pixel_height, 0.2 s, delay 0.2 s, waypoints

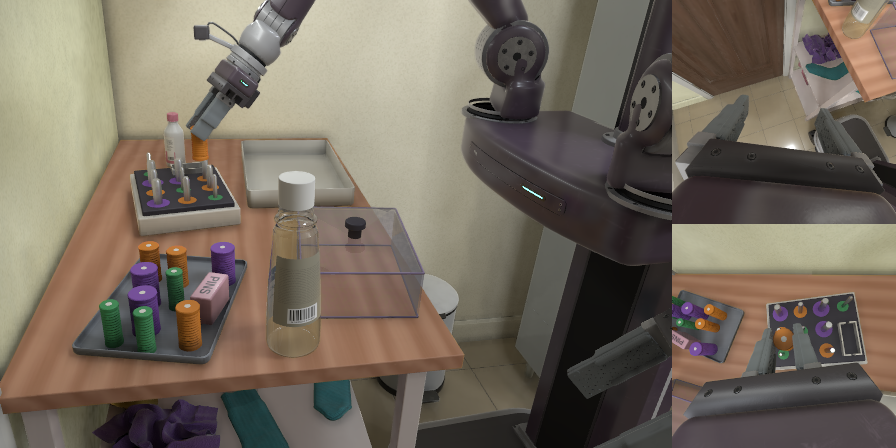R -223 270 924, -57 77 -28, -43 1 90, 27. L 223 309 322, -68 73 10, 26 11 96, 94. Camera 440, 2 43 90, 100 -5 0

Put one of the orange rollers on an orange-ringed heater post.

R202117167501521500496 L599415131500500500500
